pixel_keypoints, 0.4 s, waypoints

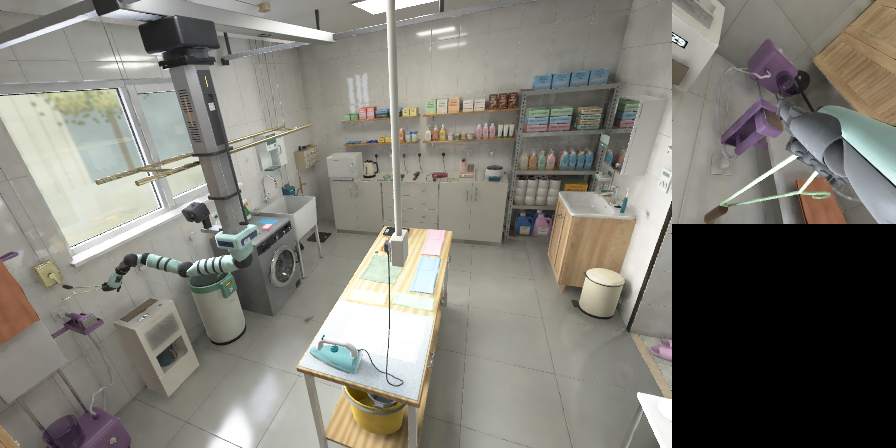R -1382 358 1847, -96 17 23, 13 98 -17, 0, tips 60 98 79, 22 52 75, 5 53 74, -12 51 76, -29 49 68. Base. Camera 2083, -11 -91 -41

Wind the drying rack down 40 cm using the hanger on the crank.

R285585500270586500270591500t500500500i500500500m500500500r500499499l500500501 B500500500
